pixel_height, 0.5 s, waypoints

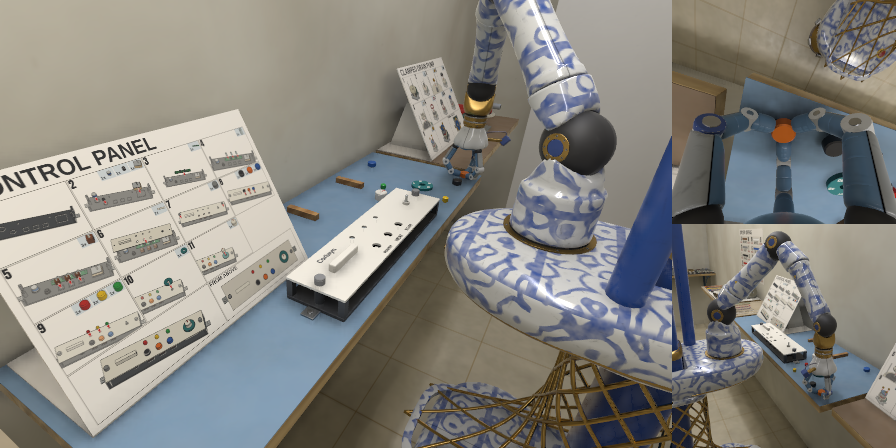R 384 429 1101, 0 100 0, -65 0 -76, 21, tips 0 -19 132, 16 8 132, -16 9 132. Base. Camera 433, 2 48 88, 100 -3 0

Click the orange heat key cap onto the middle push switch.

R463158068500500500486t500506496i491495494m509494493 B500500500
